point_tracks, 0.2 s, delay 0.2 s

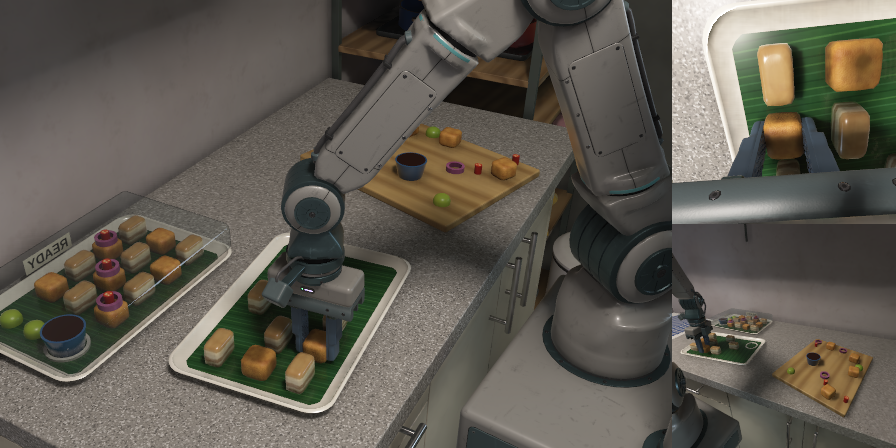R -24 157 982, 0 84 54, -92 -21 33, 32. Camera 682, 0 -85 -53
0: (314.7, 268.8, 0.918)
1: (334.9, 349.2, 0.973)
2: (298.3, 338.6, 0.991)

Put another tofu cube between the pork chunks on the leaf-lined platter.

0: (314.7, 270.4, 0.918)
1: (339.8, 351.8, 0.972)
2: (293.3, 338.5, 0.994)
